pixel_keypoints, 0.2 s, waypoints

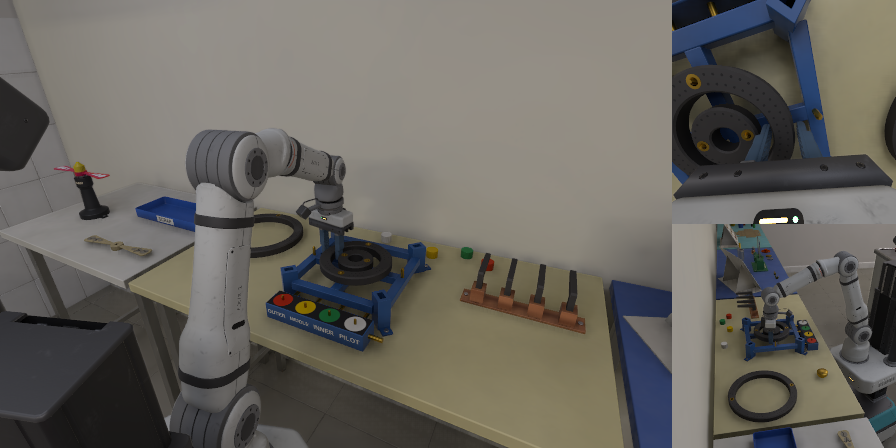R -9 74 994, 4 90 43, -77 -24 59, 35. Base. Camera 560, -4 -90 -43

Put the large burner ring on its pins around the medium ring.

R493469492505537490486527495
